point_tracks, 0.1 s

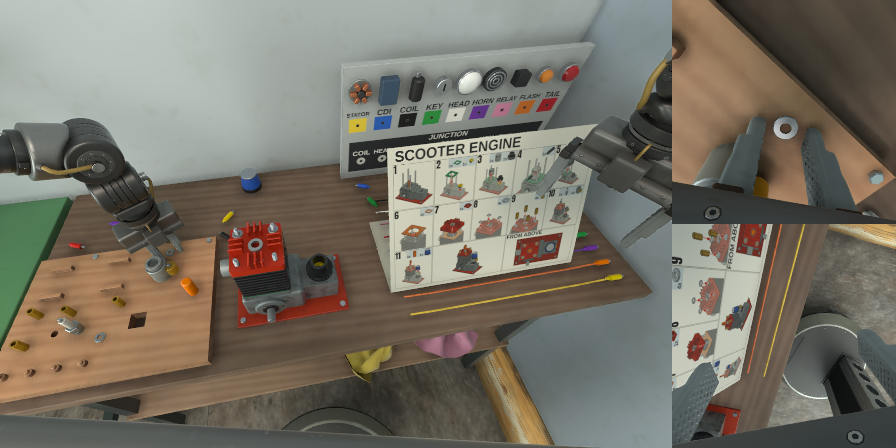R 358 -18 446, 0 61 79, 62 62 -48, 110. L -378 63 705, 0 61 79, 76 -52 40, 30. Base. Camera 608, 0 -61 -79
0: (651.7, 141.8, 0.351)
1: (542.0, 184.8, 0.477)
2: (633.3, 239.5, 0.415)
10: (142.5, 217.8, 0.610)
11: (179.1, 244.7, 0.715)
12: (157.7, 256.8, 0.695)
base: (0.000, 0.000, 0.000)

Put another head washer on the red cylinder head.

0: (651.0, 141.5, 0.351)
1: (541.5, 184.5, 0.477)
2: (632.8, 239.2, 0.415)
10: (142.8, 218.1, 0.611)
11: (175.9, 246.8, 0.713)
12: (161.4, 255.0, 0.699)
base: (0.000, 0.000, 0.001)
